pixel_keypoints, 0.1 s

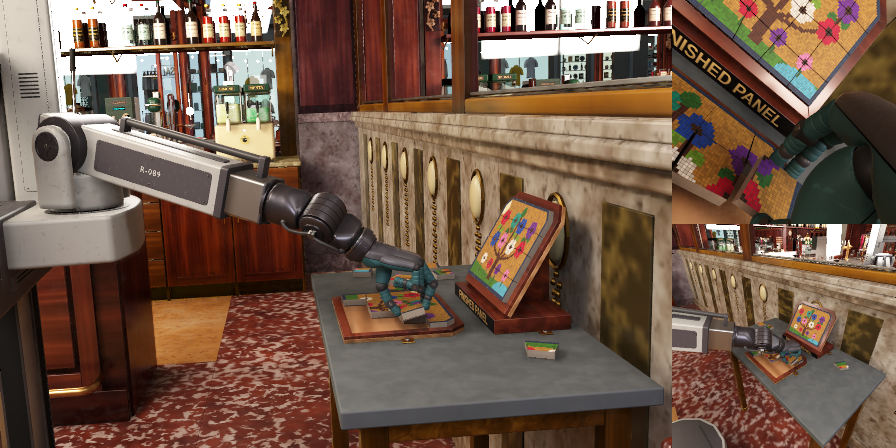R 139 145 1287, 28 95 15, 96 -28 1, 36, tips 16 18 122, 24 69 123, 7 69 123, -8 29 64, -17 31 57. Base. Camera 410, -4 -99 -16

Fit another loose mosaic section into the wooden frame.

R558525500565623500586614500t502520495i499491498m499490497r500500499l500500501 B500500500
